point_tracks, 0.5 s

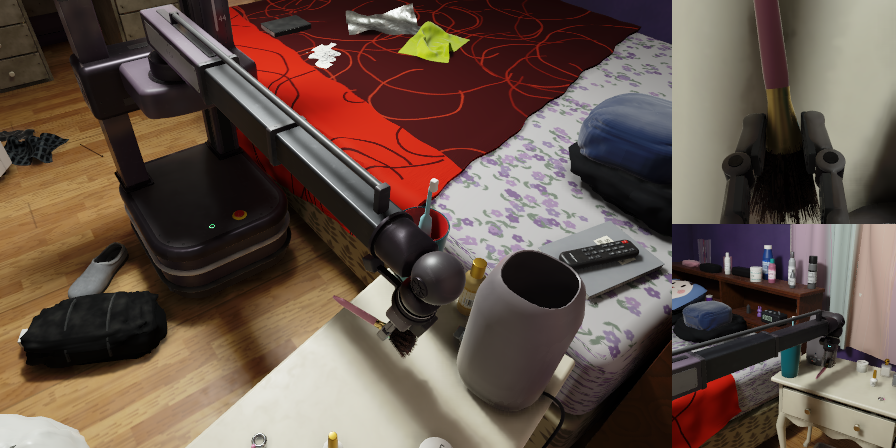R 91 177 831, -25 53 81, 69 -49 53, 20. Camera 761, 0 -74 -68
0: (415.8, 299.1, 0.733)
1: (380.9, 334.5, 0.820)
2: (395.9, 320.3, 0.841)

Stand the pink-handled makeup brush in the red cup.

0: (419.5, 272.3, 0.694)
1: (387.2, 309.6, 0.786)
2: (395.1, 302.5, 0.797)
